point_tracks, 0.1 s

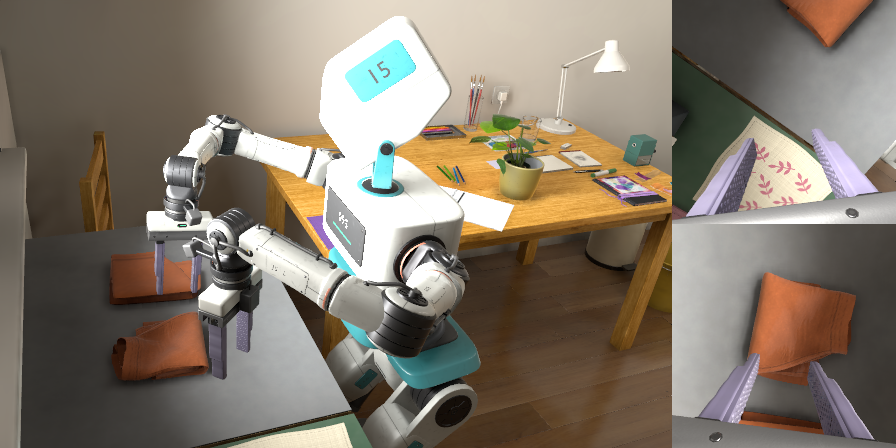R -340 134 1395, -13 92 36, -93 1 -37, 60. L -184 236 1156, -8 87 49, 40 -42 82, 69. Base. Camera 1739, 8 -87 -49
0: (178.7, 234.1, 1.351)
1: (195.0, 284.6, 1.410)
2: (156.7, 286.4, 1.380)
10: (230.7, 301.4, 1.097)
11: (243.7, 342.0, 1.192)
12: (217.1, 371.7, 1.119)
base: (0.000, 0.000, 0.000)

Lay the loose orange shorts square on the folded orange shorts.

0: (189.6, 248.2, 1.349)
1: (203.6, 297.7, 1.411)
2: (165.4, 298.5, 1.381)
10: (230.8, 301.3, 1.097)
11: (243.7, 342.0, 1.192)
12: (217.1, 371.6, 1.119)
